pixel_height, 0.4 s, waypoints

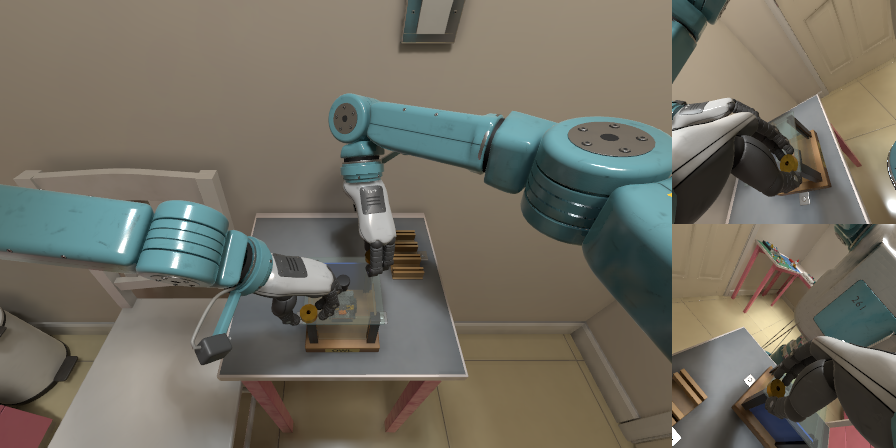R 62 421 305, -1 100 -1, 16 -1 -99, 27, tips 15 24 124, 24 66 125, 6 66 125. L -41 422 202, -1 100 0, -92 -1 -39, 26, tips 15 -26 124, 24 -67 126, 7 -67 125. Base. Head 0 48. Camera 555, 0 74 67, 100 0 0

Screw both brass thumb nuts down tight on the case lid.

R372255134502454498480t500507499i500495500m500495500 L308311134501466499481t500493499i500505500m500503500 B500499500 E500500
